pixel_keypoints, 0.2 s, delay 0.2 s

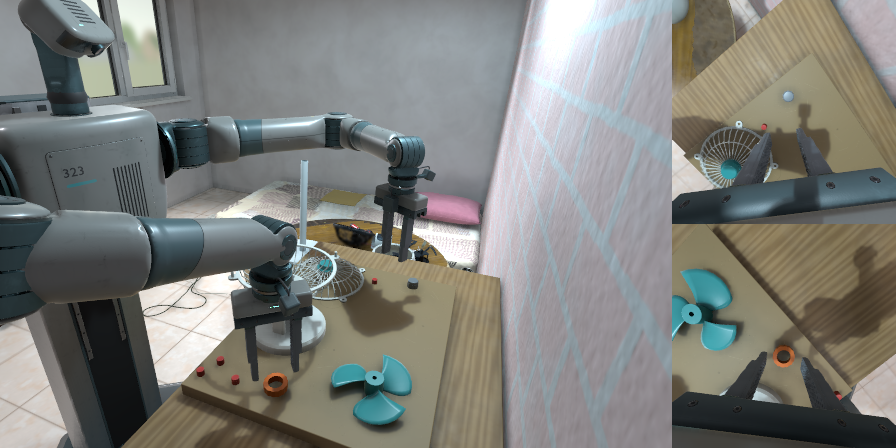R -112 262 699, -3 91 41, -95 10 -30, 62. L 149 72 977, -4 91 40, 64 33 -69, 46. Base. Camera 611, 3 -91 -41

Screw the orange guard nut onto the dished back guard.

R436635502460707502416721502 L584501547590567555567557537 B500500500
